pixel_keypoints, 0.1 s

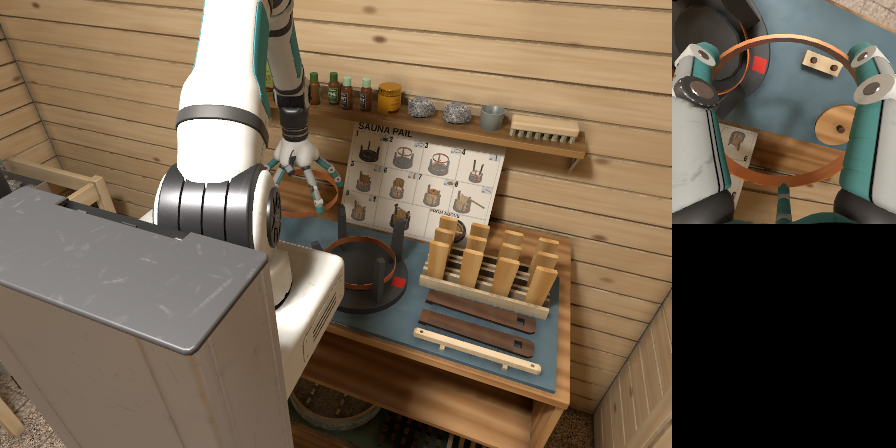R -92 -82 1120, 0 79 61, -52 -52 68, 158, tips 0 -104 138, 99 -32 138, 61 83 139, -61 83 139, -98 -32 138. Base. Camera 819, -1 -79 -61

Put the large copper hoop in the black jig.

R481398474502491474466439477t500537511i442517510m466454510r534453511l557517510 B500500500
